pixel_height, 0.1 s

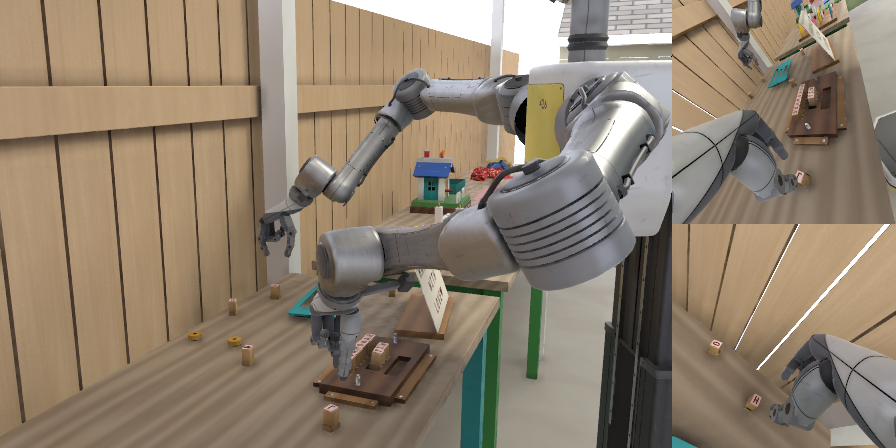R -159 416 1621, 0 100 0, -95 0 30, 25, tips 14 22 134, 16 79 136, 7 48 80, -11 44 71. L 3 428 945, -1 100 0, 24 0 -97, 13, tips 15 -30 134, 16 -72 135, 7 -46 79, -11 -43 71. Base. Camera 543, 0 21 98, 100 1 0

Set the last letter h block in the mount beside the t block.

R276267080500500500500t500501500i500500500m500500500r500500500 L339364114500500500501t500501500i500500500m500500500r500500500 B500500500
